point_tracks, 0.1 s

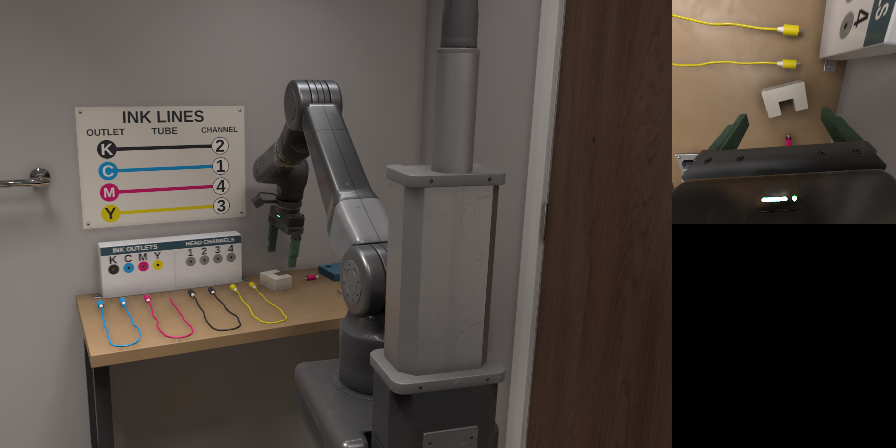R -143 80 1769, -15 95 27, -53 -30 79, 105. Base. Camera 569, 2 -97 -23
0: (286.4, 209.9, 1.737)
1: (292.0, 261.7, 1.720)
2: (270.1, 245.5, 1.819)
base: (0.000, 0.000, 0.000)

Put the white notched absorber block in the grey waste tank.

0: (277.7, 212.8, 1.744)
1: (289.8, 263.2, 1.726)
2: (263.7, 251.0, 1.820)
